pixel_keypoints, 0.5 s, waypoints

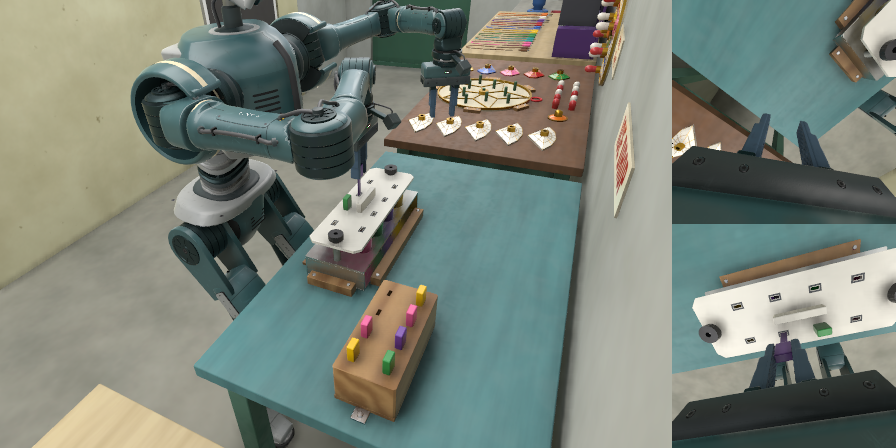R 50 -118 997, 4 82 57, -44 53 -72, 21. L 271 -287 1159, 6 82 57, -100 7 0, 38. Base. Camera 627, -5 -82 -57

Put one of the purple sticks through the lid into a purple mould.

R521372528525440523519451529
